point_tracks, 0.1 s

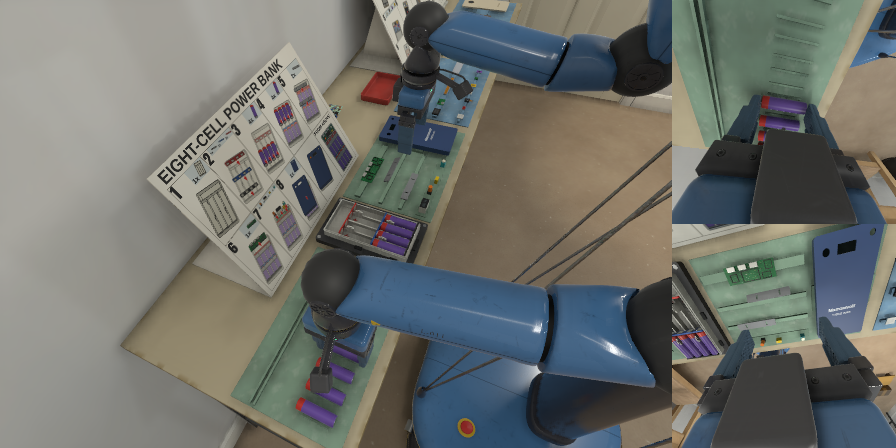R 166 -198 798, 7 61 79, 42 -74 53, 94. L 12 202 601, 7 61 79, 91 30 -31, 64. Base. Camera 626, -7 -61 -79
0: (417.9, 81.5, 0.703)
1: (403.2, 148.4, 0.768)
2: (419.5, 116.6, 0.828)
10: (338.0, 316.8, 0.505)
11: (366.5, 356.9, 0.588)
12: (319.7, 336.5, 0.613)
base: (0.000, 0.000, 0.000)

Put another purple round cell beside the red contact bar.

0: (417.8, 81.5, 0.703)
1: (403.2, 148.4, 0.768)
2: (419.4, 116.6, 0.828)
10: (337.5, 314.4, 0.499)
11: (363.5, 354.0, 0.583)
12: (321.8, 335.9, 0.606)
